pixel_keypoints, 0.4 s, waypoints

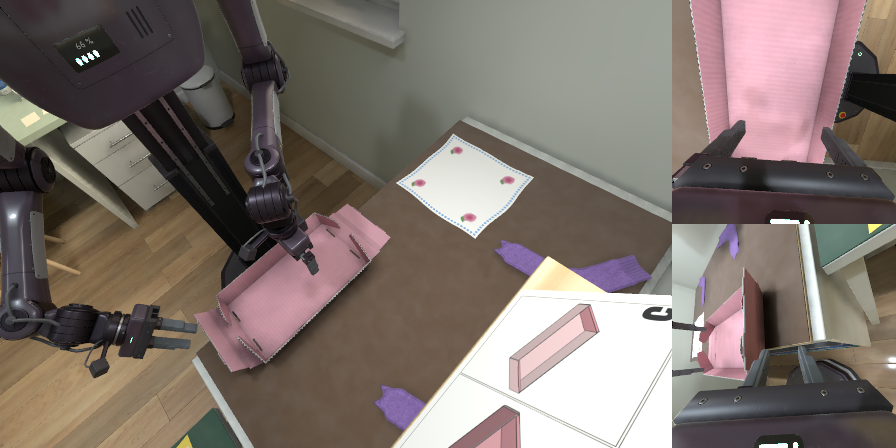R -334 253 707, 83 28 48, -47 82 33, 40. L -91 70 740, 14 52 84, -68 -56 46, 109. Base. Camera 736, -14 -52 -84

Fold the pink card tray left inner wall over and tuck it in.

R291656500 L438496547435511541470561540 B500500500
